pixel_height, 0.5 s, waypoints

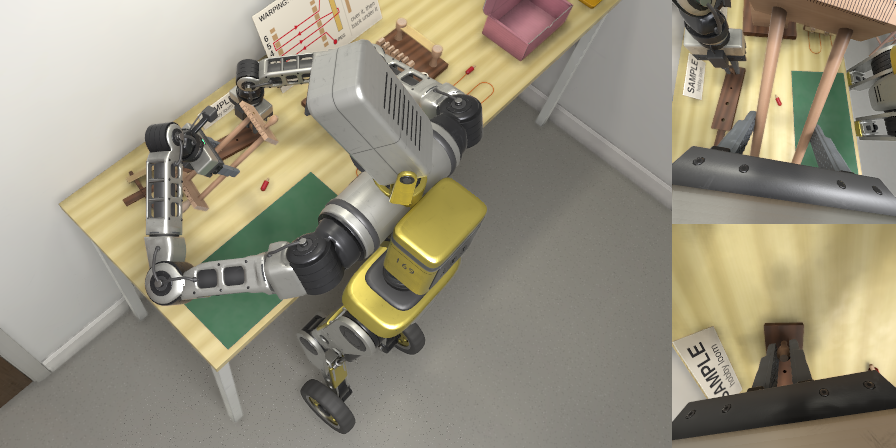R -126 1521 1072, 0 100 0, 74 0 -67, 16. L -169 1330 843, 48 82 31, 55 0 -84, 72. Base. Camera 1557, 6 89 46, 100 -6 0

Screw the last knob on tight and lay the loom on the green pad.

R251115084497461506492 L224158228500500500492 B501500499
